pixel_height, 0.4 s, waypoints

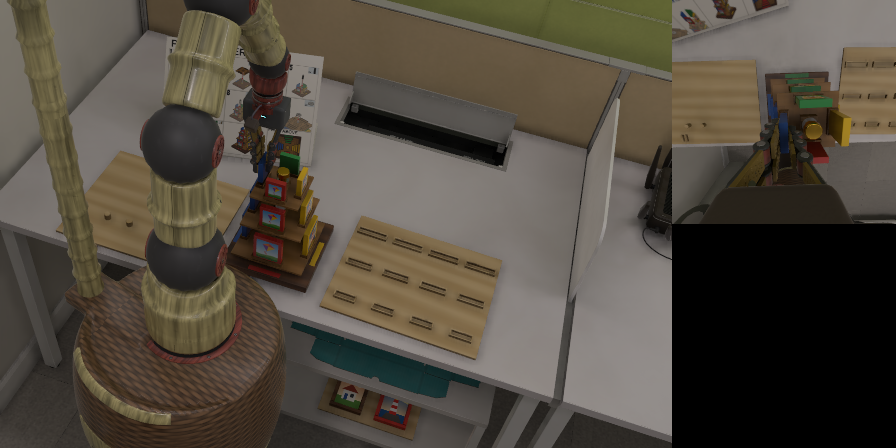R -50 1177 1276, -1 100 -1, 96 1 -30, 11. Base. Camera 1454, 7 73 68, 100 -9 0

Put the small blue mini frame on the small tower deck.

R263165264500500500489
